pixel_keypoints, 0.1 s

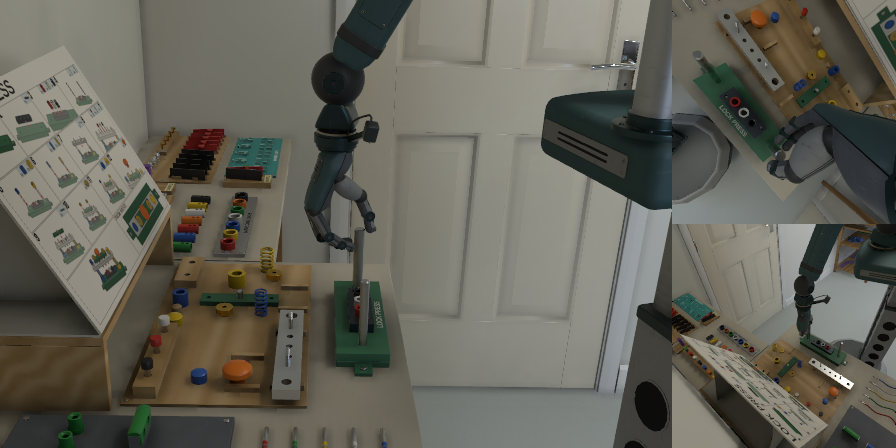R 33 15 1173, 57 72 40, -80 59 8, 25, tips 15 26 124, 24 67 125, 6 67 125. Base. Camera 558, 3 -93 -37

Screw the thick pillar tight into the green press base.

R485438473531496506510531493t500500500i500500500m500500500 B500500500
